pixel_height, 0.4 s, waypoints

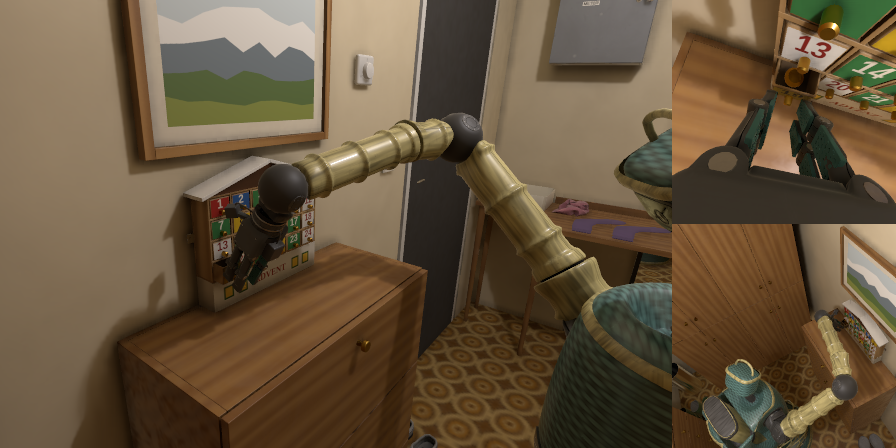R -180 368 760, -41 86 30, 58 -1 81, 29. Camera 468, 1 32 95, 100 -3 0

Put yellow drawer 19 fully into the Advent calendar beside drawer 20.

R232270100
